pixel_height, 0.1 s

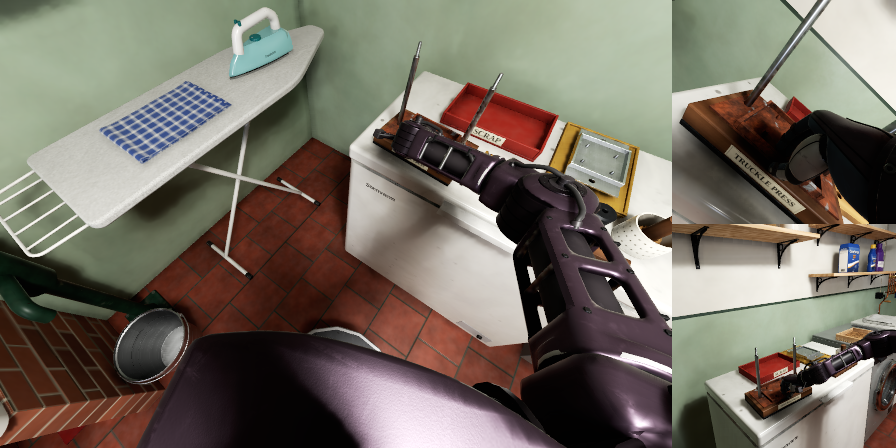R 218 495 529, 13 95 27, 56 -30 78, 17, tips 12 25 105, 17 54 105, 3 54 105, -10 54 102, -23 56 92. Base. Head 15 60. Camera 552, 0 87 49, 100 0 0

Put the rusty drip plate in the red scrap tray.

R413146053500500500501t500500500i500500500m500500501r500500500l500500500
